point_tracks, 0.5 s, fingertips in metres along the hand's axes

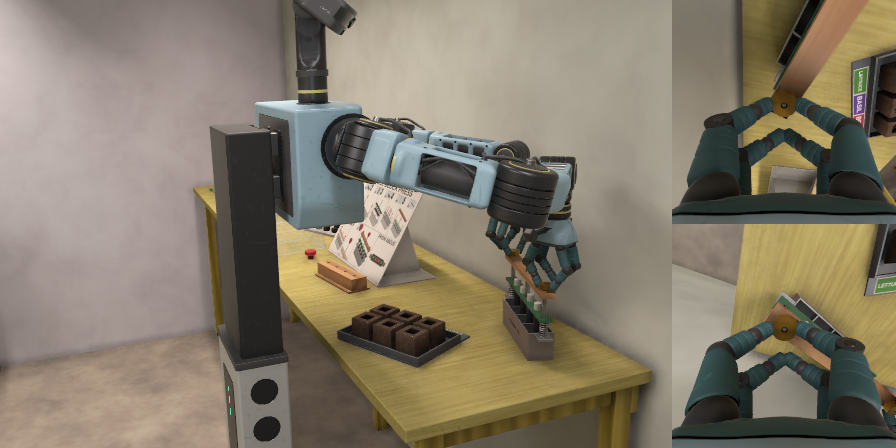R 437 115 1310, 4 97 25, -64 -17 75, 18, tips 19 -16 130, 19 18 130, -19 6 126, -19 -3 126. L 412 56 1550, 3 97 25, -87 15 -47, 18, tips 19 17 129, 19 -17 130, -19 -4 125, -19 5 125. Base. Camera 622, -4 -97 -24
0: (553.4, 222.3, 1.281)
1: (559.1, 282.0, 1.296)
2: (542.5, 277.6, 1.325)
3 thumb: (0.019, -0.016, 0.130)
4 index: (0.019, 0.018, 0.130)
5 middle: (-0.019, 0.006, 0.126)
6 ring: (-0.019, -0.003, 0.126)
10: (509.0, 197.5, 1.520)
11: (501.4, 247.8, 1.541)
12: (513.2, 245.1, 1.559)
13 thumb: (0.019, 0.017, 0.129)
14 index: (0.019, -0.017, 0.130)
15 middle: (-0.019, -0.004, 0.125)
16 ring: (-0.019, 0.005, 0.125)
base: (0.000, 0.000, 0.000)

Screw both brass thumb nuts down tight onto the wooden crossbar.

0: (555.6, 222.5, 1.275)
1: (556.6, 282.1, 1.293)
2: (549.7, 278.5, 1.315)
3 thumb: (0.019, 0.014, 0.112)
4 index: (0.020, -0.027, 0.096)
5 middle: (-0.019, -0.025, 0.102)
6 ring: (-0.019, 0.026, 0.102)
10: (511.4, 196.7, 1.521)
11: (505.1, 246.0, 1.550)
12: (514.5, 245.3, 1.553)
13 thumb: (0.019, -0.013, 0.113)
14 index: (0.019, 0.027, 0.097)
15 middle: (-0.019, 0.024, 0.103)
16 ring: (-0.019, -0.024, 0.103)
